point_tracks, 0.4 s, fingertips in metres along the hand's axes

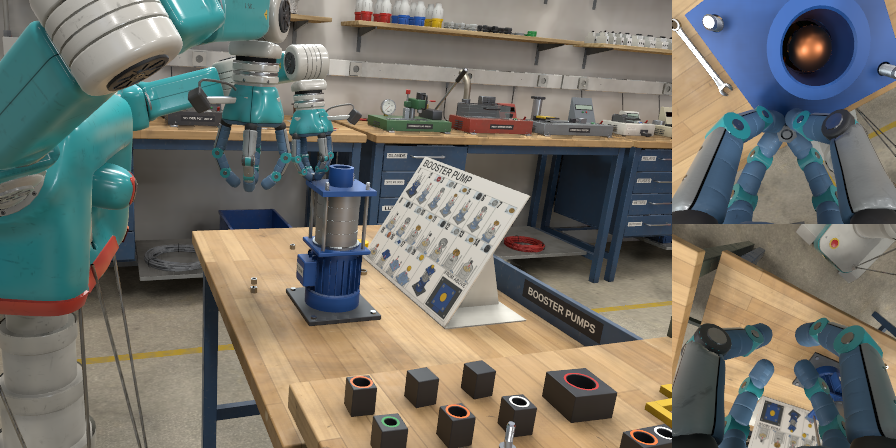R -115 -61 815, -8 96 27, -3 -27 96, 28, tips 0 -21 123, 21 0 123, 0 21 123, -20 0 123. L -42 -99 1188, 7 98 20, 56 13 -82, 8, tips 0 11 123, 8 0 122, 0 -10 123, -12 0 123. Base. Camera 498, 7 -96 -27
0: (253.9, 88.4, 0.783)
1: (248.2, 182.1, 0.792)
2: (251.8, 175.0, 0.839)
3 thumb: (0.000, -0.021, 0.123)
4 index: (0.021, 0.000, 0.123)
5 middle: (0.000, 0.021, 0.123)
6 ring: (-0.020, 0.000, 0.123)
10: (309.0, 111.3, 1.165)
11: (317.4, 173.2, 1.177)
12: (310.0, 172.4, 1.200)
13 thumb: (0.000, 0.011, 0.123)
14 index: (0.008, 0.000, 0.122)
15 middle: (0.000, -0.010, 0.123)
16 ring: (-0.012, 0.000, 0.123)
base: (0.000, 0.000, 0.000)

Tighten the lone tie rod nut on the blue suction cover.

0: (253.3, 88.1, 0.783)
1: (247.5, 182.0, 0.792)
2: (251.2, 174.8, 0.838)
6 ring: (-0.021, 0.000, 0.123)
10: (307.2, 111.5, 1.163)
11: (310.3, 173.7, 1.178)
12: (314.5, 172.3, 1.196)
13 thumb: (-0.001, -0.008, 0.111)
14 index: (-0.013, 0.001, 0.107)
15 middle: (-0.002, 0.014, 0.108)
16 ring: (0.014, 0.001, 0.106)
